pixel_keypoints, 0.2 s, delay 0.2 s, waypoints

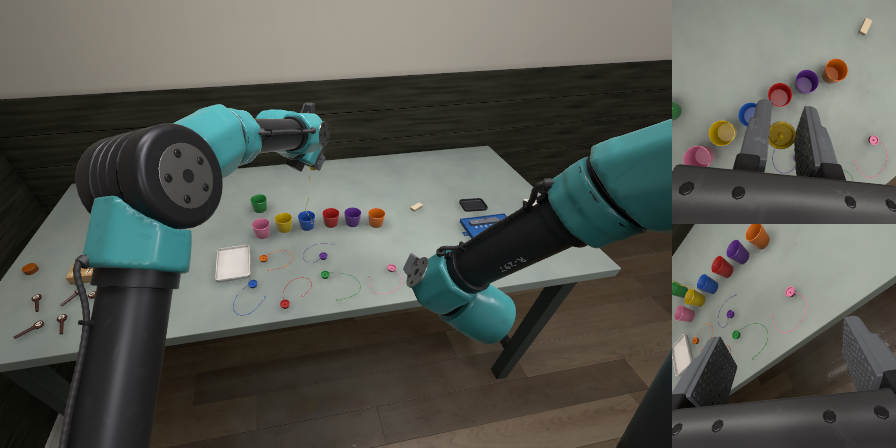R 199 101 684, -6 -13 99, 91 40 11, 94. L -58 -168 883, 35 15 93, 84 39 -38, 24. Camera 729, 0 -75 -66

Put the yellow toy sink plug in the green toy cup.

R619602500 L426366544453391547442387539
